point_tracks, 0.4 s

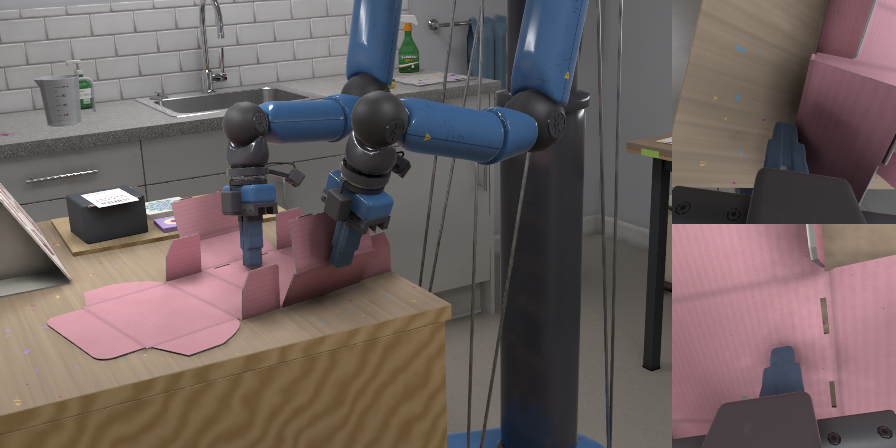R -140 57 1489, 5 100 6, -62 -2 79, 0. L 9 48 1295, -22 84 50, -60 -52 61, 0. Base. Camera 484, -5 -96 -28
0: (247.7, 185.6, 1.482)
1: (254.7, 257.5, 1.481)
2: (248.2, 257.0, 1.497)
10: (360.3, 185.0, 1.235)
11: (336.9, 252.2, 1.301)
12: (345.3, 259.7, 1.289)
base: (0.000, 0.000, 0.000)

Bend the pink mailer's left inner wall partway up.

0: (249.1, 184.9, 1.483)
1: (255.3, 256.9, 1.482)
2: (248.4, 256.3, 1.498)
10: (374.5, 172.1, 1.231)
11: (348.2, 247.2, 1.278)
12: (356.6, 253.4, 1.263)
